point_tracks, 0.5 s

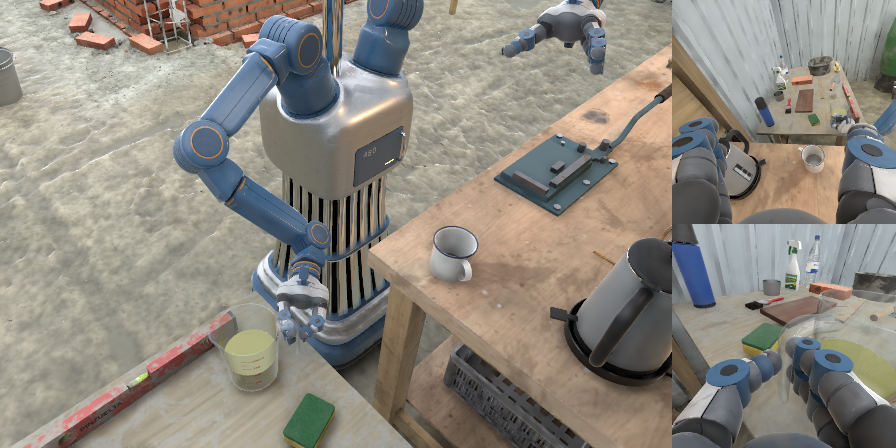R -76 213 1049, -9 81 -58, -100 -8 4, 3, tips 0 -13 115, 15 10 120, -15 13 120. L 366 -288 877, -52 77 -38, -80 -28 53, 115, tips 0 72 116, 15 -71 117, -15 -71 117. Camera 1701, 2 -72 -70
0: (304.4, 277.1, 1.118)
1: (302.6, 329.9, 1.048)
2: (291.4, 328.9, 1.049)
3: (0.000, -0.013, 0.115)
4: (0.015, 0.010, 0.120)
5: (-0.015, 0.013, 0.120)
10: (577.9, 7.3, 0.923)
11: (514.0, 47.1, 0.913)
12: (596.2, 55.6, 0.842)
13: (0.000, 0.072, 0.116)
14: (0.015, -0.071, 0.117)
15: (-0.015, -0.071, 0.117)

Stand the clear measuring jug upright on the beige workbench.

0: (305.0, 273.8, 1.113)
1: (300.8, 324.8, 1.037)
2: (290.9, 322.7, 1.035)
3: (0.000, 0.005, 0.100)
4: (0.015, -0.010, 0.105)
5: (-0.015, -0.008, 0.106)
10: (577.8, 7.2, 0.923)
11: (513.8, 47.1, 0.913)
12: (596.1, 55.5, 0.842)
